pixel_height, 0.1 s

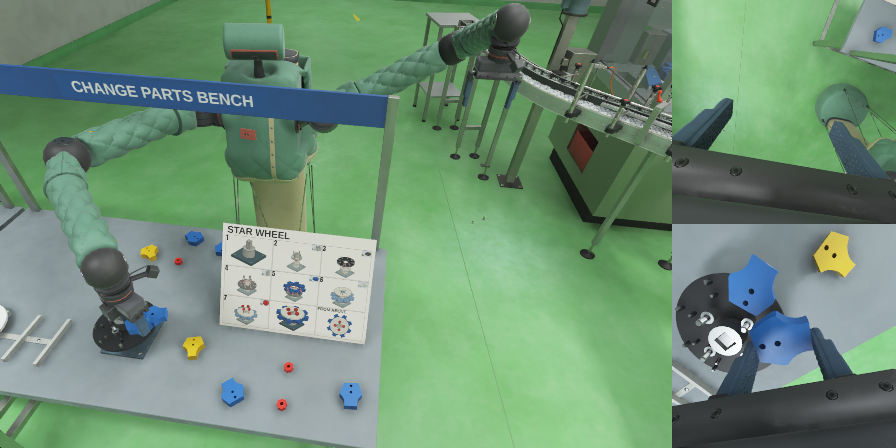R -476 840 564, 0 100 1, 86 0 -52, 57. L 443 457 1062, 0 100 0, -100 0 5, 110. Base. Camera 970, 2 66 75, 100 -3 0

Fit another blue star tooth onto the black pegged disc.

R136328111499500500490 L485101514 B500500500
